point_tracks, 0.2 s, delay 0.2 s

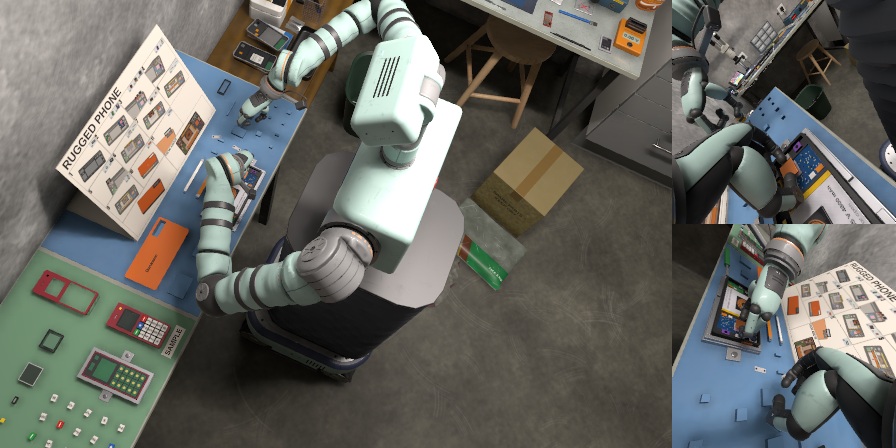R -218 -264 1628, -17 36 92, -87 38 -31, 5, tips 14 27 91, 15 52 92, 5 36 62. L -241 -131 1616, -18 36 92, -37 84 -40, 8, tips 14 -24 91, 15 -52 92, 5 -36 58. Base. Camera 2297, 17 -36 -92
0: (253.7, 96.9, 1.518)
1: (255.8, 120.4, 1.632)
2: (247.2, 123.4, 1.624)
3: (0.014, 0.027, 0.091)
4: (0.015, 0.052, 0.092)
5: (0.005, 0.036, 0.062)
10: (244.1, 150.9, 1.506)
11: (239.7, 176.6, 1.611)
12: (244.3, 168.0, 1.622)
13: (0.014, -0.024, 0.091)
14: (0.015, -0.052, 0.092)
15: (0.005, -0.036, 0.058)
base: (0.000, 0.000, 0.000)

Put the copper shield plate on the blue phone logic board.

5: (0.005, 0.036, 0.061)
10: (243.7, 150.2, 1.512)
11: (240.0, 176.2, 1.616)
12: (244.0, 168.9, 1.626)
13: (0.015, -0.027, 0.089)
14: (0.015, -0.049, 0.090)
15: (0.005, -0.036, 0.059)
